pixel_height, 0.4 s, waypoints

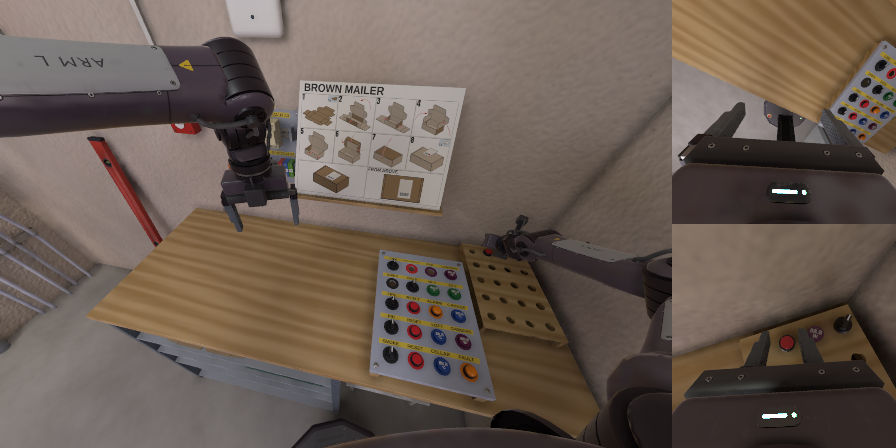R 584 633 547, 31 71 63, 90 0 -44, 41. L -149 333 355, 0 100 0, 98 0 18, 110. Base. Camera 734, 0 69 72, 100 0 0

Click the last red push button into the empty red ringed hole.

R489250062500501500500 L267221400500500500500
